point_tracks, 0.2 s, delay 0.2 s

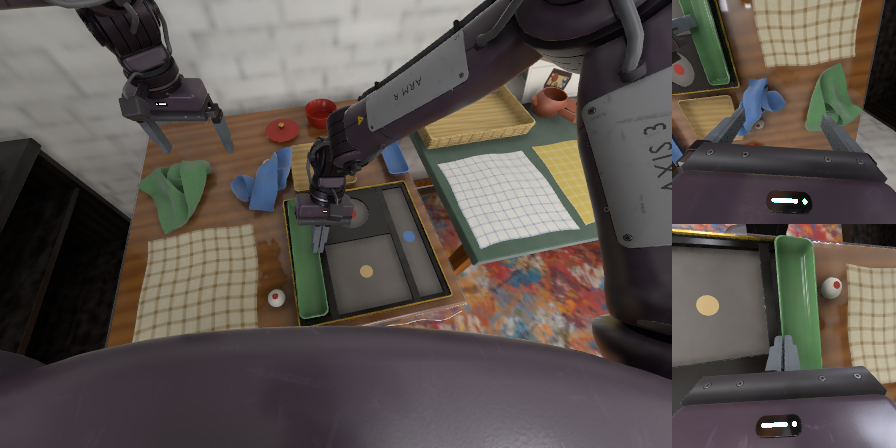R -41 49 594, -17 82 55, -95 2 -32, 2. L -265 -150 509, 0 50 87, -100 0 0, 110. Base. Head 0 60. Camera 1279, 0 -50 -87
0: (324.5, 198.3, 0.528)
1: (321.3, 244.8, 0.597)
2: (311.9, 245.2, 0.591)
10: (160.4, 85.0, 0.405)
11: (162.1, 144.5, 0.509)
12: (230.1, 144.5, 0.509)
base: (0.000, 0.000, 0.000)
head: (0.000, 1.046)

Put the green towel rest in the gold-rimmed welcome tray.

0: (324.6, 198.1, 0.527)
1: (321.0, 244.7, 0.597)
2: (312.3, 245.1, 0.590)
10: (164.3, 91.1, 0.414)
11: (165.1, 148.3, 0.518)
12: (232.0, 148.3, 0.518)
